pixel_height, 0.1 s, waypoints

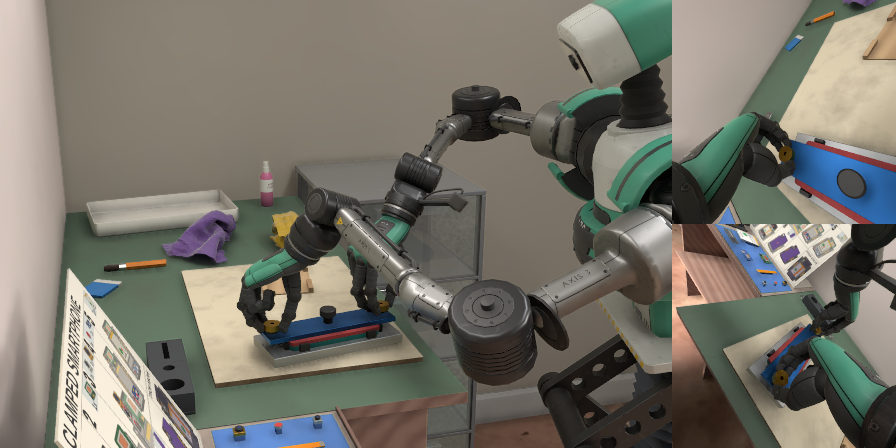R 71 536 1307, 2 100 1, -74 2 -67, 19, tips 15 30 124, 23 65 126, 6 63 125, -10 40 62, -21 39 56. L -99 536 1227, 1 100 0, 95 -1 -32, 19, tips 15 -31 124, 23 -65 125, 6 -65 125, -10 -40 61, -21 -40 55. Base. Camera 599, 0 29 96, 100 0 0

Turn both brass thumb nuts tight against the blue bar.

R379301064501553501485t502515496i499495499m500493497r500500497l500500498 L272322063501552499486t501487496i499506499m500508497r500500498l500500498 B500500500
